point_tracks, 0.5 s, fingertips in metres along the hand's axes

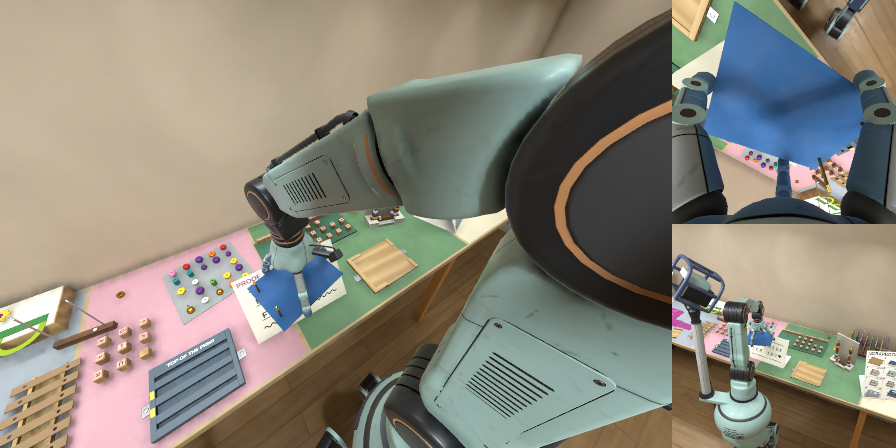R -86 126 529, 2 69 73, -68 54 -49, 142, tips 0 -85 144, 76 43 144, -75 43 144. Base. Camera 682, 0 -74 -67
0: (290.5, 245.0, 0.442)
1: (323.1, 255.4, 0.569)
2: (270.3, 300.6, 0.489)
3 thumb: (0.000, -0.085, 0.144)
4 index: (0.076, 0.043, 0.144)
5 middle: (-0.075, 0.043, 0.144)
base: (0.000, 0.000, 0.000)

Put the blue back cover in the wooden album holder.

0: (290.3, 245.1, 0.441)
1: (323.0, 255.6, 0.568)
2: (270.3, 300.7, 0.488)
3 thumb: (0.000, -0.084, 0.145)
4 index: (0.070, 0.042, 0.146)
5 middle: (-0.070, 0.042, 0.146)
base: (-0.005, -0.085, -0.074)
